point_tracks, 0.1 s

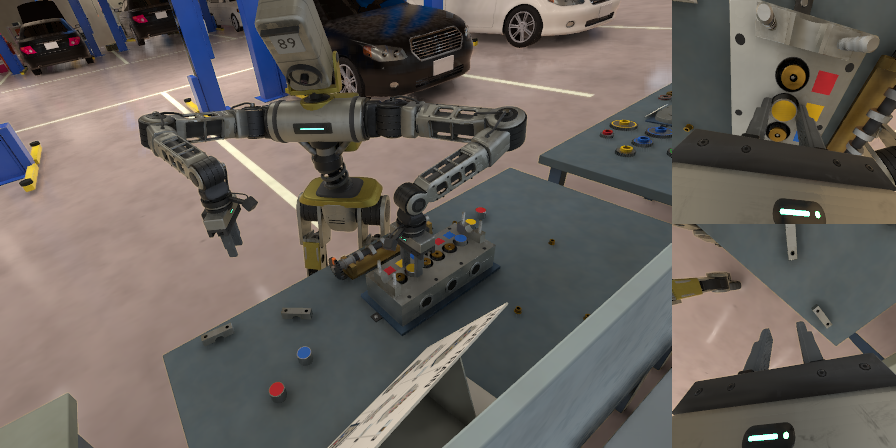R -254 57 917, 14 81 57, -5 58 -81, 35. L 197 112 941, 14 81 57, -54 -42 73, 35. Base. Camera 758, -14 -81 -57
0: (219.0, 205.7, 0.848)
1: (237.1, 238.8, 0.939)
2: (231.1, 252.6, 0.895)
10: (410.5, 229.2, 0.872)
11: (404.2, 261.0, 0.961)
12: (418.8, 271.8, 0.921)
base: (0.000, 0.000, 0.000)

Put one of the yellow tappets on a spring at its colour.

10: (410.5, 228.9, 0.872)
11: (402.9, 259.8, 0.964)
12: (420.2, 272.6, 0.917)
